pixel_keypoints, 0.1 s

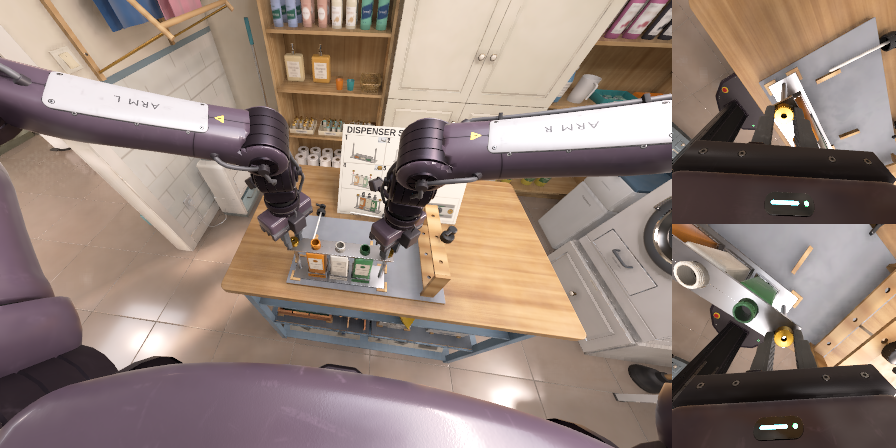R 128 64 538, 1 62 78, 82 -45 35, 24. L -107 38 558, 0 62 79, 66 -59 47, 23. Base. Camera 1512, 0 -61 -79

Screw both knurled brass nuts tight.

R563490500544538514560536490 L447473499463518488449525511 B500500500
